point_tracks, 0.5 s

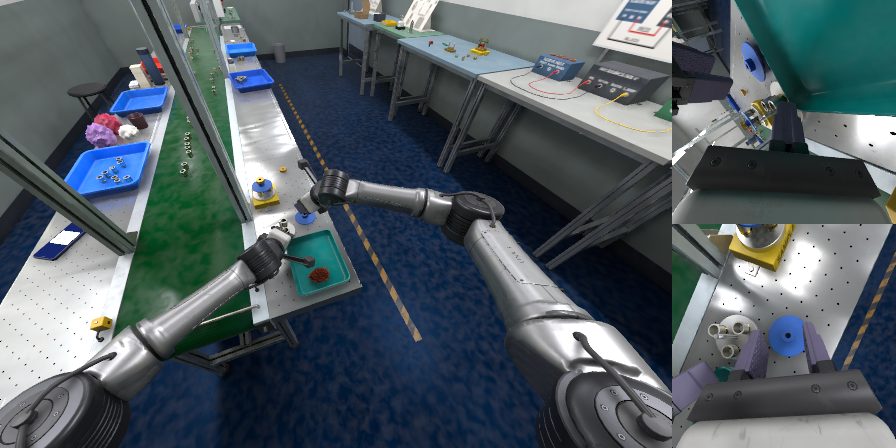R -98 -67 721, -53 15 83, 62 -60 50, 45. L -155 47 668, 8 -20 98, -48 85 22, 0. Base. Head -38 50. Camera 591, 0 -64 -77
0: (322.9, 192.6, 0.621)
1: (297.6, 208.0, 0.705)
2: (311.5, 196.8, 0.737)
10: (267.9, 251.9, 0.551)
11: (281.7, 241.5, 0.670)
12: (284.5, 235.9, 0.666)
base: (0.000, 0.000, 0.000)
head: (-0.665, 0.874)

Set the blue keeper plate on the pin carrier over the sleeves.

0: (319.4, 201.1, 0.660)
1: (296.6, 214.0, 0.745)
2: (308.3, 204.4, 0.774)
10: (267.9, 251.8, 0.551)
11: (281.6, 241.4, 0.670)
12: (284.5, 235.8, 0.666)
head: (-0.664, 0.874)
